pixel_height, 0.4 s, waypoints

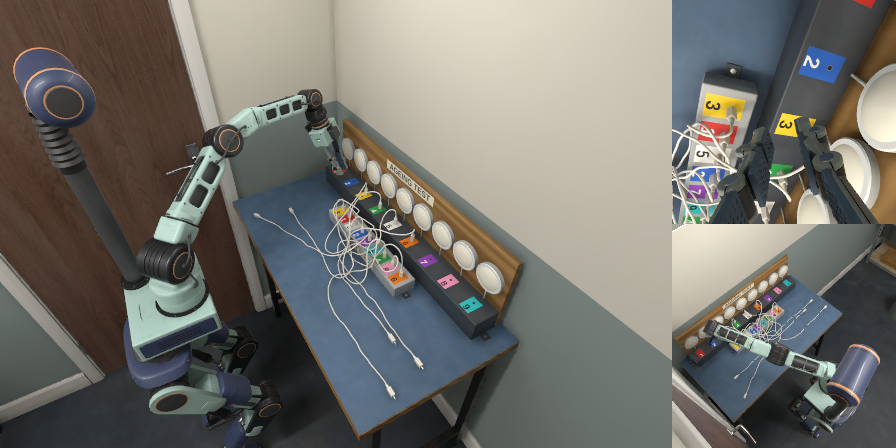R -15 829 1253, 34 94 -4, 46 -13 88, 24. Base. Camera 1024, -3 66 75, 100 4 0

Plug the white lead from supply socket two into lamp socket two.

R324168211520513527500 B500500500
